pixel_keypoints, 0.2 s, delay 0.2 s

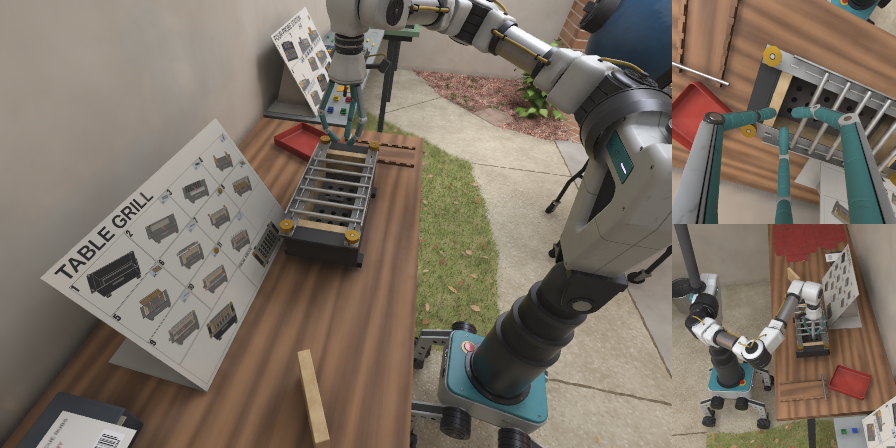R 21 -215 837, -3 71 70, -35 65 -67, 25, tips 0 -19 199, 17 10 200, -17 9 199. Base. Camera 1462, 3 -71 -70

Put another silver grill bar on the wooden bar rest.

R508337491507399488504412493t500500500i500500500m501500500 B500500500
